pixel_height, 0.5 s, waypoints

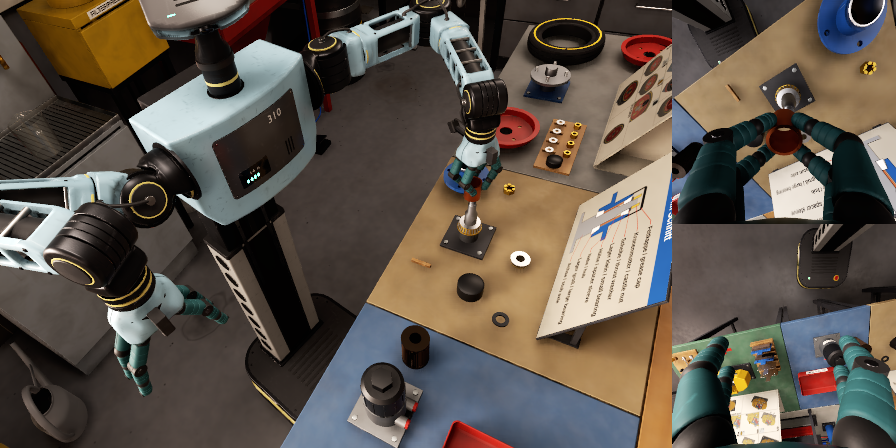R -297 556 295, 0 100 0, 67 0 75, 112, tips 19 -66 131, 19 66 131, -19 66 131, -19 -66 131. L 209 750 742, 0 100 -1, 88 1 48, 14, tips 19 15 129, 19 -15 129, -19 -15 130, -19 16 129. Base. Camera 951, -10 75 66, 99 13 0

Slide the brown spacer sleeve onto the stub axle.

R176342394500500500500 L474183191501500500486t500494498i500510496m500510496r500489496 B500500500
